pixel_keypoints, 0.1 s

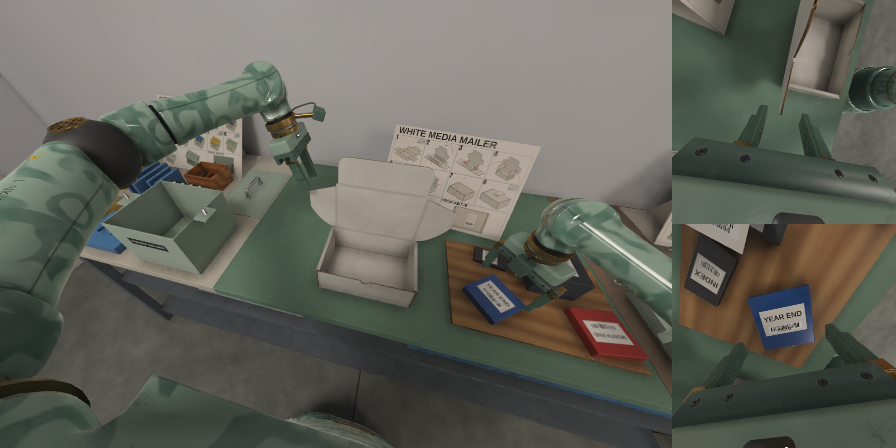R 404 140 527, 0 69 72, 38 67 -64, 110. L -71 -117 571, 33 72 61, -24 69 -68, 45. Base. Head 14 46. Camera 1424, 0 -70 -72

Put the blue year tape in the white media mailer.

R698550534645561527690629530 L450362499467441499475420500 B500500500 E499500
